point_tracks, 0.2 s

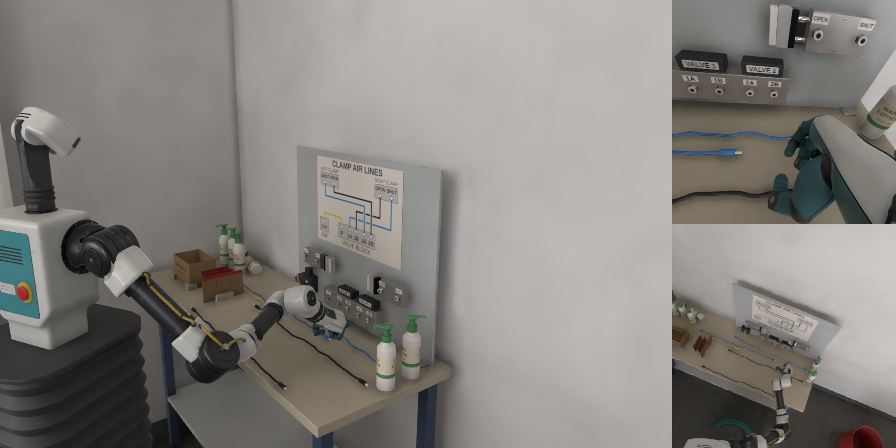R -22 333 1634, -13 74 66, 97 -6 25, 13, tips 17 27 106, 18 67 108, 6 43 74, -10 40 66, -22 39 60. Base. Camera 809, 0 -97 -26
0: (332.8, 308.1, 1.555)
1: (322.6, 333.8, 1.630)
2: (333.1, 332.6, 1.638)
3: (0.017, 0.027, 0.106)
4: (0.018, 0.067, 0.108)
5: (0.006, 0.043, 0.074)
6: (-0.010, 0.040, 0.066)
7: (-0.022, 0.039, 0.060)
base: (0.000, 0.000, 0.000)

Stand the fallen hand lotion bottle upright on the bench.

0: (332.9, 307.6, 1.560)
1: (322.7, 333.4, 1.636)
2: (333.2, 332.2, 1.644)
4: (0.017, 0.068, 0.108)
5: (0.006, 0.043, 0.075)
7: (-0.021, 0.039, 0.060)
